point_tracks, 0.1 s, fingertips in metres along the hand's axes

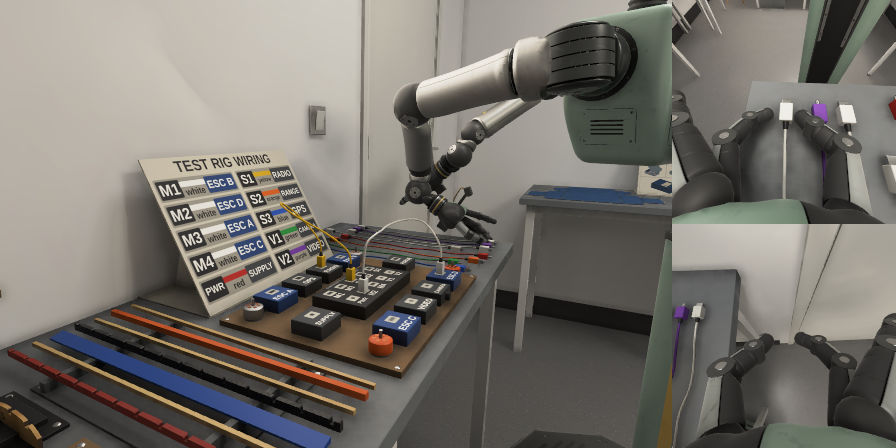R 240 -84 1483, -63 56 54, 49 -25 84, 24, tips 0 -21 145, 23 103 129, 0 20 146, -23 102 129. L 421 42 1223, 76 59 -26, -49 25 -84, 23, tips 0 21 145, 23 -102 129, 0 -20 146, -23 -103 129. Base. Camera 317, 0 -98 -21
0: (431.5, 176.7, 1.419)
1: (403.0, 199.9, 1.465)
2: (407.5, 197.3, 1.501)
3 thumb: (0.000, -0.021, 0.145)
4 index: (0.023, 0.103, 0.129)
5 middle: (0.000, 0.020, 0.146)
6 ring: (-0.023, 0.102, 0.129)
10: (448.9, 212.8, 1.254)
11: (482.7, 240.0, 1.204)
12: (485.8, 235.7, 1.241)
13 thumb: (0.000, 0.021, 0.145)
14 index: (0.023, -0.102, 0.129)
15 middle: (0.000, -0.020, 0.146)
16 ring: (-0.023, -0.103, 0.129)
base: (0.000, 0.000, 0.000)

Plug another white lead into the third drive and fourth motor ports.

0: (431.5, 176.8, 1.419)
1: (403.0, 199.9, 1.465)
2: (407.5, 197.4, 1.501)
5 middle: (0.000, 0.020, 0.145)
10: (449.0, 213.0, 1.254)
11: (482.8, 240.1, 1.206)
12: (485.6, 236.1, 1.240)
13 thumb: (0.000, 0.022, 0.145)
14 index: (0.023, -0.103, 0.129)
15 middle: (0.000, -0.013, 0.145)
16 ring: (-0.023, -0.104, 0.128)
